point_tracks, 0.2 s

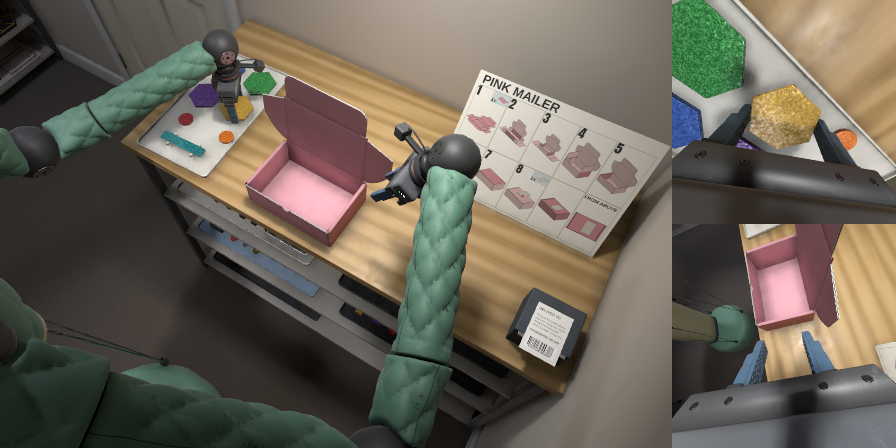R 101 -78 1033, -49 15 86, 56 -70 44, 50. L -281 -332 1415, 1 49 87, -1 87 -49, 86. Base. Camera 1095, -2 -48 -87
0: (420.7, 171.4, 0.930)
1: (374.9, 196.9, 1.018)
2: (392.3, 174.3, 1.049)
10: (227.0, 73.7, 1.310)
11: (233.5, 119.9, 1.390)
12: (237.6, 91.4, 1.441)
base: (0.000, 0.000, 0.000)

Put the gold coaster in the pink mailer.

10: (224.8, 71.0, 1.280)
11: (231.8, 117.3, 1.361)
12: (235.8, 90.4, 1.409)
